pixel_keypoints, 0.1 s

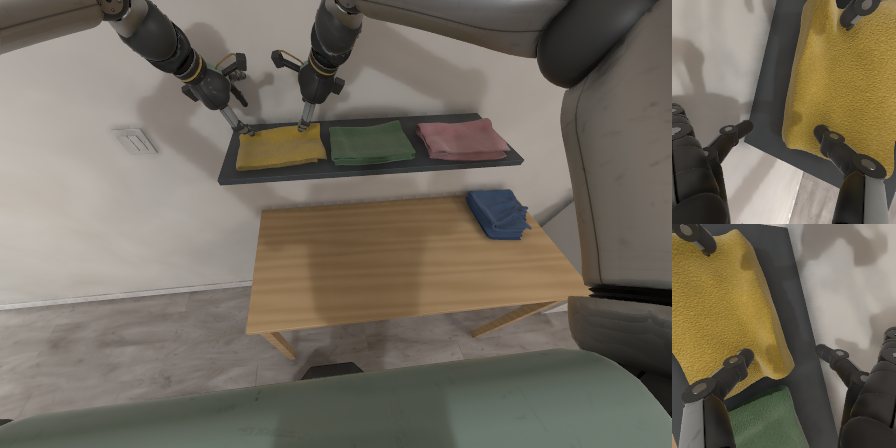R -83 -293 581, -38 15 91, 9 -98 20, 69, tips 0 -44 145, 23 102 129, 0 43 147, -23 102 129. L -230 -275 570, 28 11 95, 27 95 -19, 68, tips 0 43 145, 23 -103 129, 0 -43 147, -23 -103 129. Base. Head -6 52. Camera 766, 0 -61 -79

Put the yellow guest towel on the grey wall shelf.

R483268463466355460470300477t500487500i500500500m500512500r500500500 L365276459410362457403306473t500513500i500500500m500488500r500500500 B500500500 E500499
